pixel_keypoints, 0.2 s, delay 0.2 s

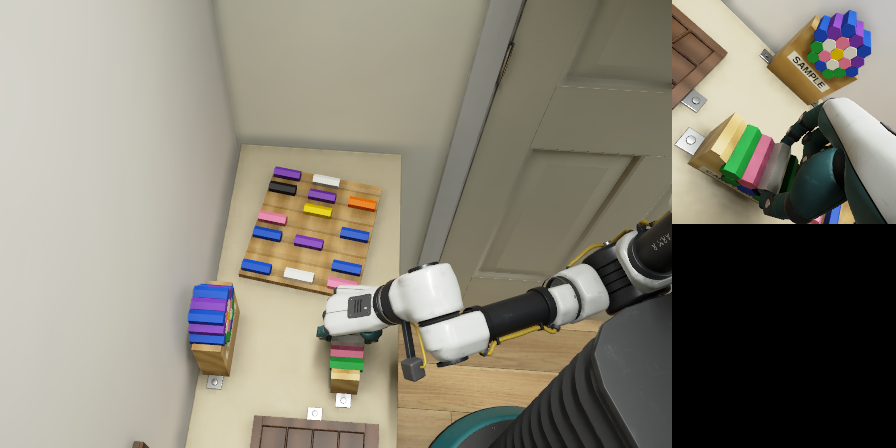R 17 183 1023, -3 44 90, -100 -7 0, 33, tips 14 13 125, 15 76 125, 6 45 65, -10 42 58, -21 41 52. Camera 1040, 2 -53 -85

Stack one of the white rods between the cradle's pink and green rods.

R513636505527672505491669505t501495500i501504500m500500500r500500500l500500500
